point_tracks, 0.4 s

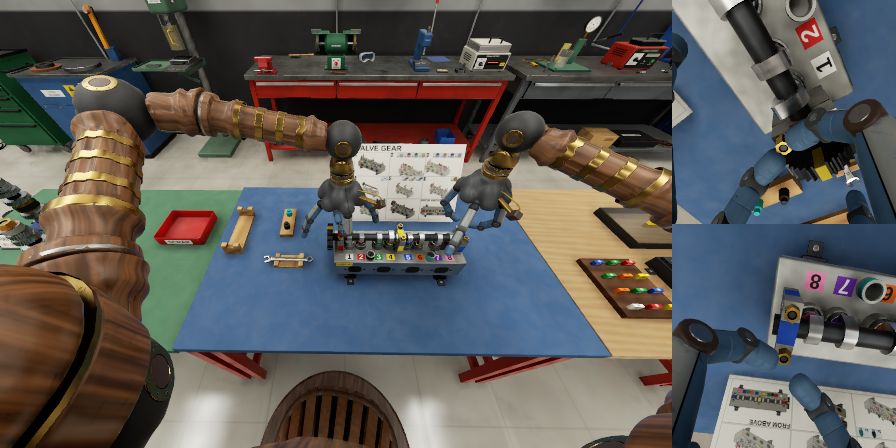R 383 -3 679, 0 67 75, -80 -44 40, 21, tips 0 -20 163, 145 0 158, 0 20 163, -146 0 158. L 16 7 697, 0 66 75, 26 72 -64, 11, tips 0 15 164, 115 0 177, -3 -15 163, -115 0 177. Base. Head 10 48. Camera 690, 0 -66 -75
0: (480.6, 191.4, 0.590)
1: (468.5, 225.0, 0.671)
2: (454.7, 219.0, 0.688)
3: (0.000, -0.020, 0.163)
4: (0.145, 0.000, 0.158)
5: (0.000, 0.020, 0.163)
6: (-0.146, 0.000, 0.158)
10: (340.7, 196.1, 0.608)
11: (341.4, 228.9, 0.687)
12: (338.7, 221.7, 0.707)
13: (0.000, 0.015, 0.164)
14: (0.115, 0.000, 0.177)
15: (-0.003, -0.015, 0.163)
16: (-0.115, 0.000, 0.177)
base: (0.000, 0.000, 0.000)
head: (0.176, 0.841)

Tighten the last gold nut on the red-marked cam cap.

0: (480.5, 191.4, 0.590)
1: (468.5, 224.9, 0.671)
2: (454.6, 219.0, 0.688)
5: (0.001, 0.020, 0.163)
6: (-0.145, 0.000, 0.158)
10: (340.6, 196.4, 0.608)
11: (341.9, 230.6, 0.684)
12: (338.1, 220.5, 0.712)
13: (0.000, 0.022, 0.164)
14: (0.133, 0.000, 0.168)
15: (-0.002, -0.021, 0.163)
16: (-0.134, 0.000, 0.166)
